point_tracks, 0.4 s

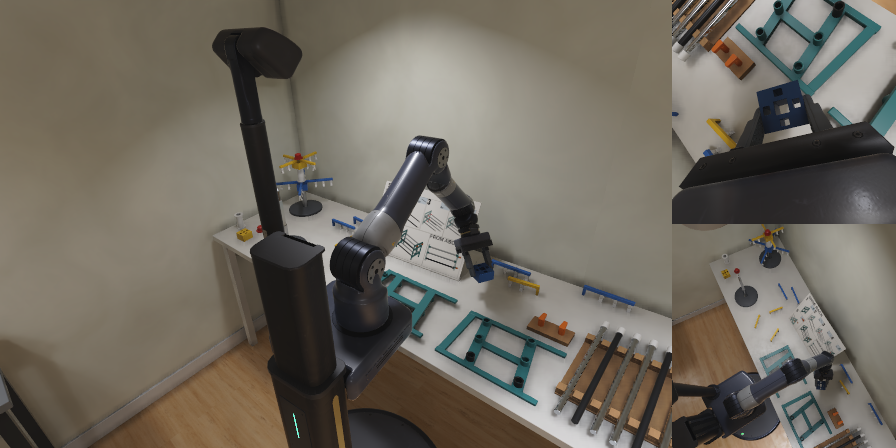R 481 156 1343, 24 96 -15, -96 21 -18, 53. Base. Camera 960, -10 -87 -48
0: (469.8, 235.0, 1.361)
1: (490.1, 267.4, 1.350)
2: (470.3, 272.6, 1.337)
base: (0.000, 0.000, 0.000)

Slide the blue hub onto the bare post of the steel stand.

0: (434.9, 224.4, 1.389)
1: (457.3, 251.9, 1.399)
2: (445.6, 259.5, 1.366)
